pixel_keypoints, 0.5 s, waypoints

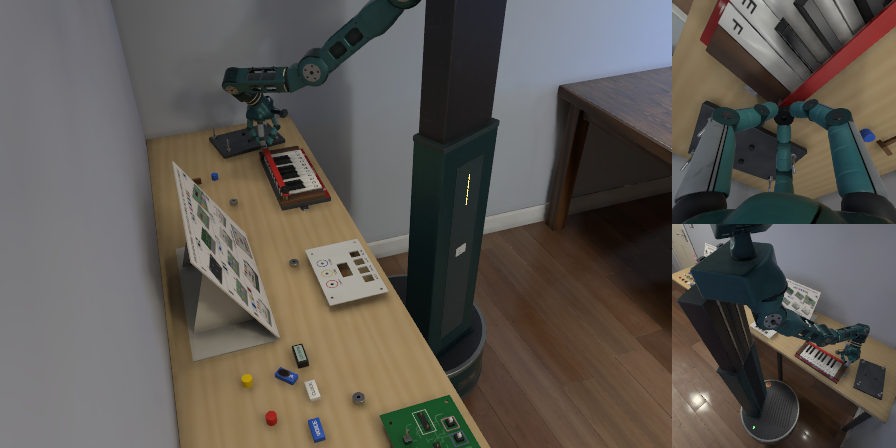R -237 -270 1926, 5 81 59, -85 34 -40, 19, tips 0 -17 151, 15 8 151, -16 9 151. Base. Camera 954, -3 -82 -58

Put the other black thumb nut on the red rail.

R423327501435373502422379499t500499500i501500500m499500500 B500500500
